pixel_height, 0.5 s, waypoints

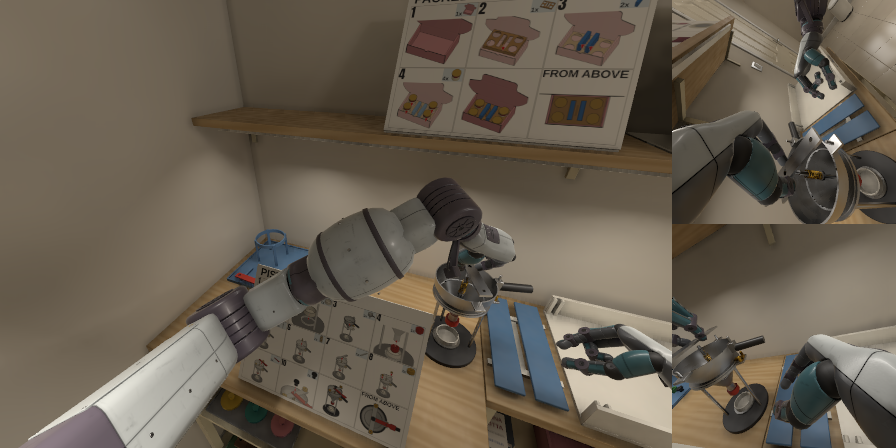R 492 521 330, -68 65 34, 46 0 89, 10, tips 21 37 153, 23 80 154, 8 54 93. L 319 407 478, 8 86 50, -100 6 5, 10, tips 22 -36 154, 24 -78 155, 9 -55 81. Base. Camera 696, 0 52 85, 100 0 0

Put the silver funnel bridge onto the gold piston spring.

R570353175500500500501t500500500i500500500m500500500 L471267283502500500490t501495499i500504499m500500504 B500500500
